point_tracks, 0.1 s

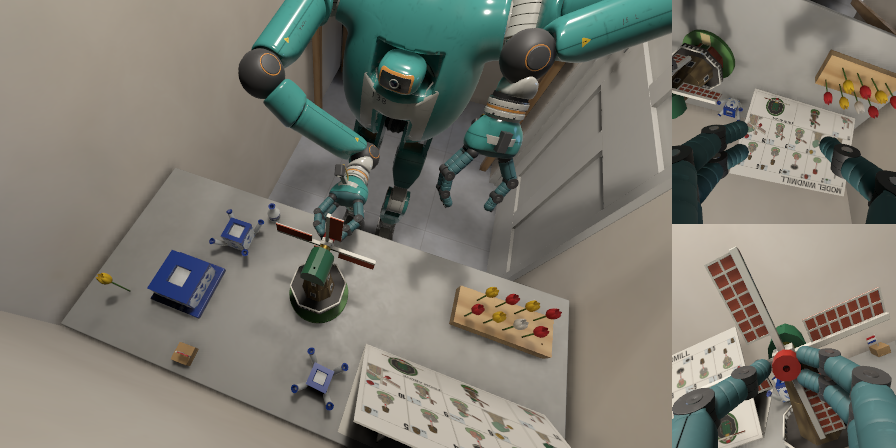R -8 20 692, -34 79 -50, -90 -11 43, 22, tips 0 -20 145, 12 19 147, -12 19 146. L 240 -43 591, -16 85 50, 99 15 5, 63, tips 0 41 145, 12 -40 147, -12 -40 147. Base. Camera 832, 3 -46 -89
0: (349.3, 190.3, 0.752)
1: (340.2, 233.7, 0.683)
2: (322.4, 231.1, 0.701)
3: (0.000, -0.020, 0.145)
4: (0.012, 0.019, 0.147)
5: (-0.012, 0.019, 0.146)
10: (494.3, 133.4, 0.532)
11: (490.0, 202.6, 0.594)
12: (445.5, 195.4, 0.589)
13: (0.000, 0.041, 0.145)
14: (0.012, -0.040, 0.147)
15: (-0.012, -0.040, 0.147)
base: (0.000, 0.000, 0.000)

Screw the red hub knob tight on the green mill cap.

0: (349.1, 190.4, 0.753)
1: (338.1, 233.3, 0.685)
2: (324.3, 231.7, 0.700)
3: (0.000, -0.015, 0.145)
4: (0.012, 0.014, 0.147)
5: (-0.012, 0.014, 0.146)
10: (494.3, 133.5, 0.532)
11: (490.2, 202.7, 0.594)
12: (445.3, 195.4, 0.589)
